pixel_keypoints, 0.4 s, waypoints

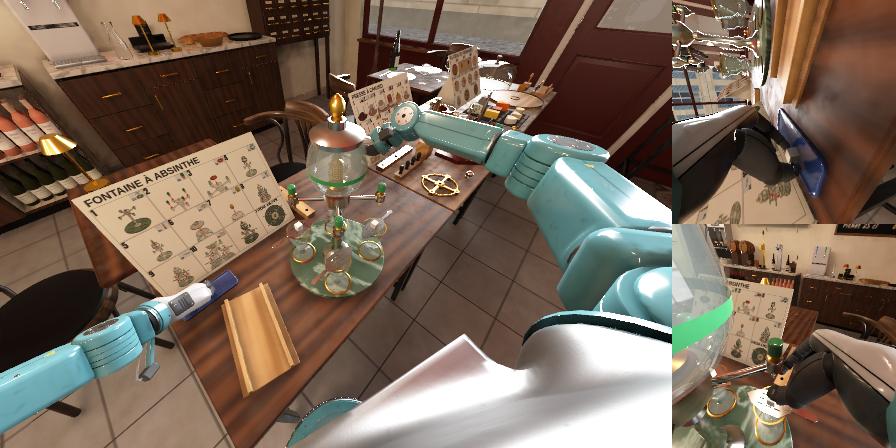R 4 -120 613, -41 85 32, -74 -52 44, 12, tips 15 28 124, 15 66 126, 6 44 74. L -358 181 581, -42 11 90, -77 47 -42, 14, tips 15 -26 124, 15 -67 126, 7 -43 74. Base. Camera 573, 0 -67 -74

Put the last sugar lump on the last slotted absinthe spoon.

R519369500506438497495428503t500500500i500500500m500500500 L355616503357607504368598499t500495500i500507500m500500500 B500500500
